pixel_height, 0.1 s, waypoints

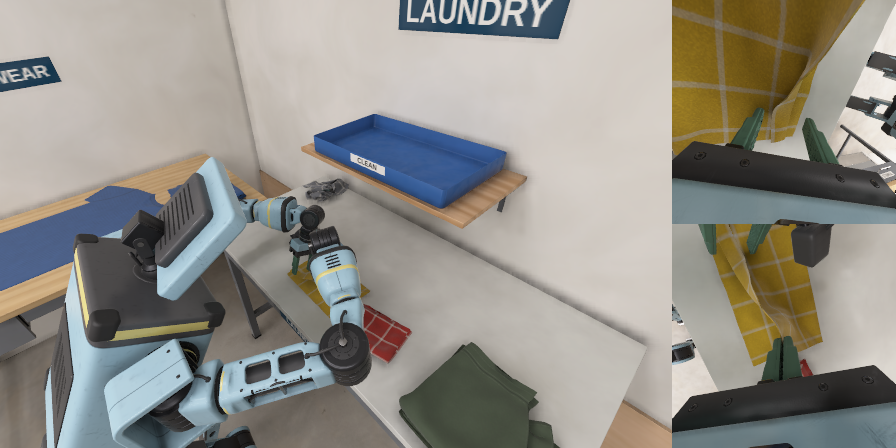R -46 746 740, 6 94 33, 79 -25 57, 2. L -169 827 858, -26 94 -22, -72 -35 -60, 55. Base. Camera 860, -3 59 80, 100 6 0

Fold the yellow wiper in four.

R334274114499500500498 L300269030501500499500 B500500500
